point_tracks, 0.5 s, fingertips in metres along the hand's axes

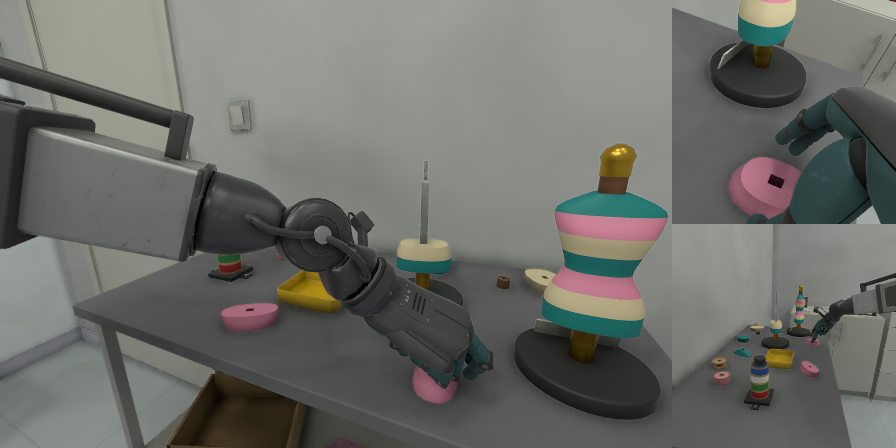R 125 164 381, 22 78 59, 90 7 -43, 63, tips 15 8 122, 24 87 123, 6 86 123, -9 31 78, -18 32 70. Base. Camera 1094, -4 -97 -25
0: (431.6, 292.9, 0.311)
1: (402.1, 346.3, 0.399)
2: (471.7, 363.4, 0.363)
3 thumb: (0.015, 0.008, 0.122)
4 index: (0.024, 0.087, 0.123)
5 middle: (0.006, 0.086, 0.123)
6 ring: (-0.009, 0.031, 0.078)
7 little: (-0.018, 0.032, 0.070)
base: (0.000, 0.000, 0.000)

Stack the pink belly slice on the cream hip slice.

0: (431.3, 306.1, 0.316)
1: (407.5, 357.4, 0.402)
2: (464.6, 372.2, 0.372)
3 thumb: (0.015, 0.014, 0.122)
4 index: (0.023, 0.080, 0.123)
5 middle: (0.006, 0.076, 0.123)
6 ring: (-0.009, 0.031, 0.077)
